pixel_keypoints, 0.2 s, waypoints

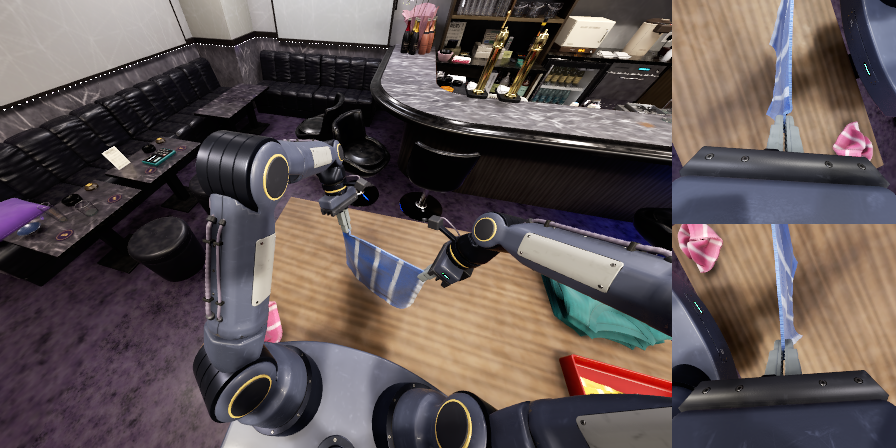R 228 133 579, -30 52 80, 61 -53 58, 3. L 31 11 683, 25 84 48, -64 51 -57, 3. Base. Camera 822, 0 -65 -76

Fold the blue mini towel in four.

R617554535582584529584579521 L502457532508511528510508521 B500500500
